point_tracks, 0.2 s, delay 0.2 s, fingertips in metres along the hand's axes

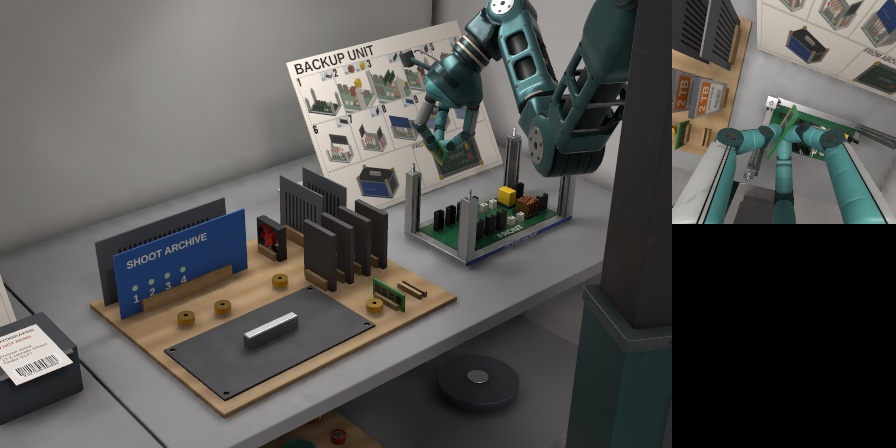R 170 -134 1635, -17 77 61, 88 -16 45, 0, tips 0 -11 150, 6 3 148, -6 3 148. Base. Camera 816, -1 -89 -46
0: (455.1, 79.5, 1.562)
1: (432.3, 142.7, 1.631)
2: (442.4, 141.2, 1.640)
3 thumb: (0.000, -0.011, 0.150)
4 index: (0.006, 0.003, 0.148)
5 middle: (-0.006, 0.003, 0.148)
base: (0.000, 0.000, 0.000)

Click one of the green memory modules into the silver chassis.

0: (486.0, 98.8, 1.635)
1: (466.4, 162.4, 1.698)
2: (484.7, 156.6, 1.716)
3 thumb: (0.000, 0.013, 0.135)
4 index: (-0.019, -0.010, 0.127)
5 middle: (0.019, -0.010, 0.127)
